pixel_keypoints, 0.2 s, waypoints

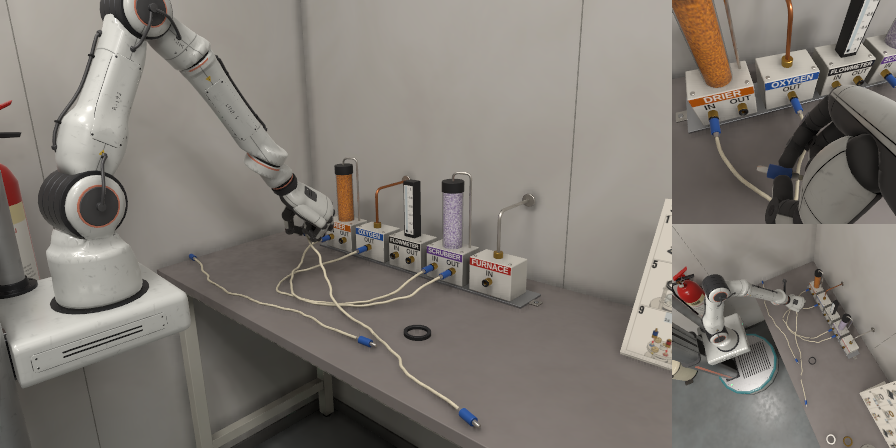R -80 33 1479, -19 72 67, 98 13 14, 1, tips 23 49 154, 27 77 155, 9 64 89, -14 61 79, -31 60 72. Base. Camera 549, -5 -96 -29

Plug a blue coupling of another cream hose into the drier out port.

R479471511472518514476519512t505526486i504479486m500500500r500501499l501500500 B500500500
